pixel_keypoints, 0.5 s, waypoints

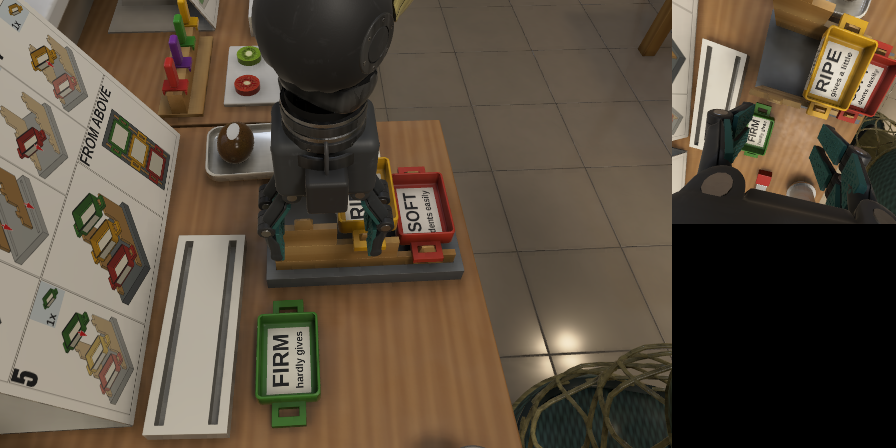R -11 7 505, -1 58 82, 100 -5 4, 81. Base. Camera 1339, 2 -58 -82

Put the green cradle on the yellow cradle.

R441564517400659513501651513 B500500500
